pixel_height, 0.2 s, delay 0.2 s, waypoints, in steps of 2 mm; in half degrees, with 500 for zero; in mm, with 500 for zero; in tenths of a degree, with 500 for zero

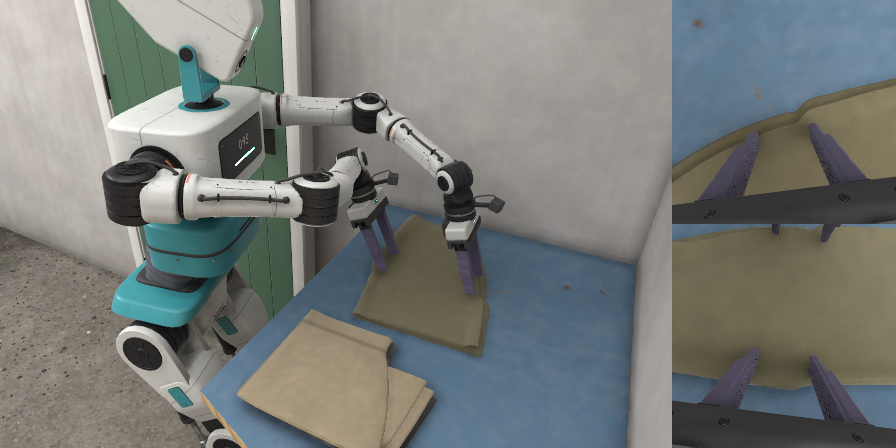R 133 698 1047, 37 91 -18, -43 0 -90, 69. L 327 699 955, 26 96 -13, -44 0 -90, 69. Base. Camera 1533, 0 50 87, 100 -1 0

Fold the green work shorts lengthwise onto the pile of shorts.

R387256418500500500500 L472280415500500500500
